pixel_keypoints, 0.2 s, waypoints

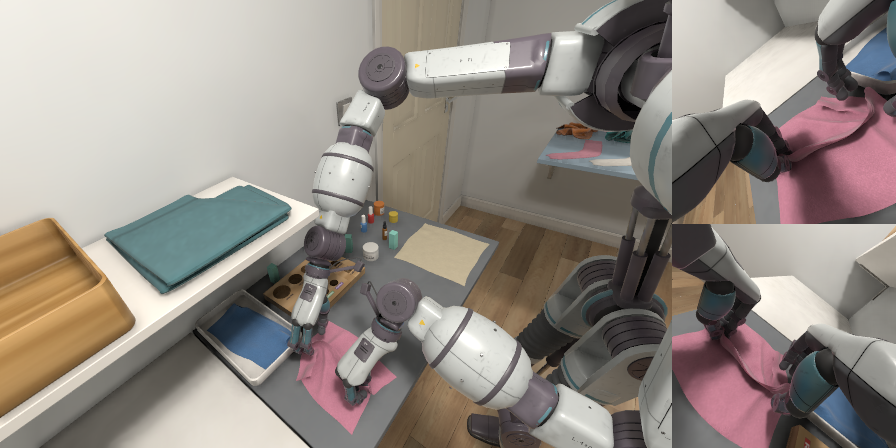R -56 299 821, 6 86 51, -50 47 -73, 46, tips 21 25 153, 30 91 155, 5 91 155. L 54 382 735, 9 82 56, 73 -44 52, 0, tips 19 -47 153, 30 -62 155, 5 -61 153. Base. Camera 755, -9 -82 -57

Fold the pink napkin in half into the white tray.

R474622506484658504473683511t500501500i500500500m500500500 L519697500526736502518748497t507463482i498527487m501511494 B500500500
